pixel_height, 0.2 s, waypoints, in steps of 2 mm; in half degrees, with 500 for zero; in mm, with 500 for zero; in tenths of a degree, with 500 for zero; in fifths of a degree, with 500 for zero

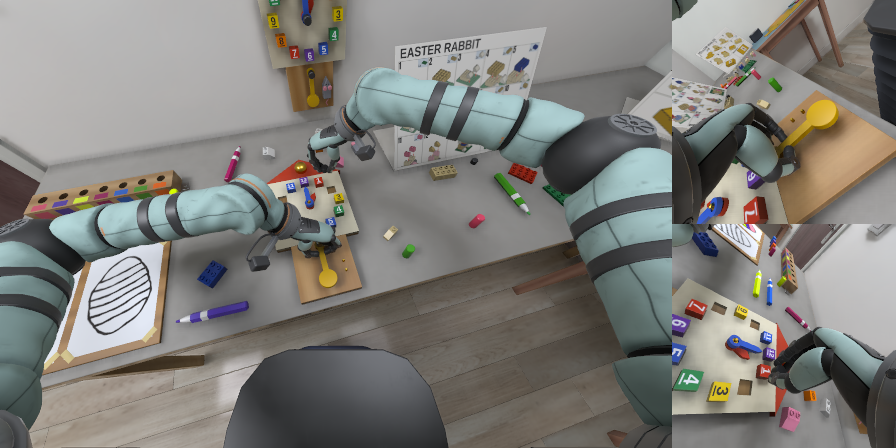R -26 389 373, 1 100 0, -97 0 26, 10, tips 13 28 104, 17 50 105, 3 51 105. L -28 448 183, 7 99 -12, -97 4 -24, 3, tips 15 -27 91, 15 -47 91, 6 -38 53. Base. Head 0 45. Camera 1236, 0 87 50, 100 0 0

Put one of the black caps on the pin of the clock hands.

R324167424500500500490t500507498i500495499m501496499 L322253392500500500498t500495498i501505497m500500500 B500500500 E499500
